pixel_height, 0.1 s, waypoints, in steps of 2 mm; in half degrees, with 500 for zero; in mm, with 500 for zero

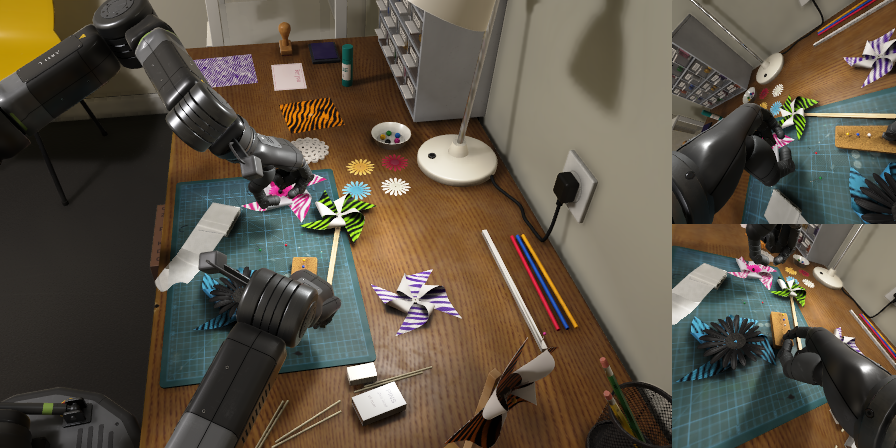R -70 683 534, -22 97 13, 49 0 87, 0, tips 33 78 94, 29 110 121, 5 40 64, -10 37 59, -22 38 55. L -87 618 729, -1 100 5, -83 2 -55, 6, tips 18 -32 107, 18 -62 108, 6 -44 74, -10 -40 66, -21 -39 60. Camera 1454, 0 68 74, 100 0 0

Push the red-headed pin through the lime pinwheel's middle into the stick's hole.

R288323385500501501500t500500500i499497501m501501500r500500500l500500500 L282199419495493499501t500500499i500500500m500500500r500500500l499500500
